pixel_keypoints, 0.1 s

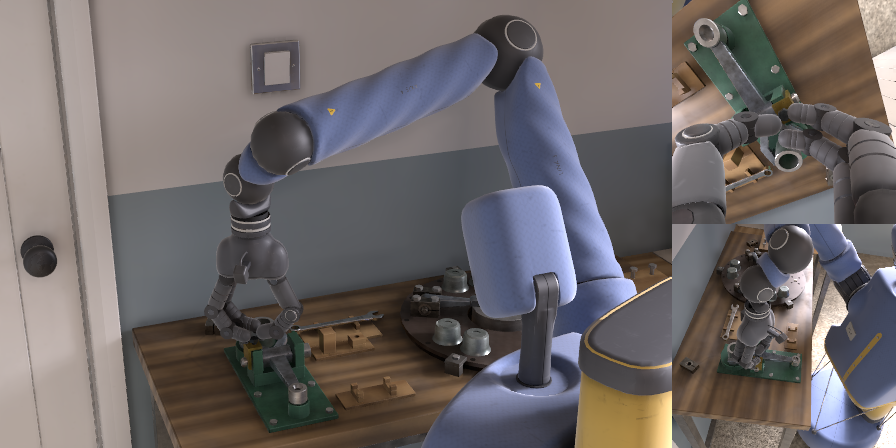R -127 176 1654, 0 92 38, -98 -8 20, 1, tips 0 -15 159, 15 13 161, -15 5 158. Camera 877, -1 -92 -38

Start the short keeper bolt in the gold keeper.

R414562500425665502409666498t500498500i500502500m500502500
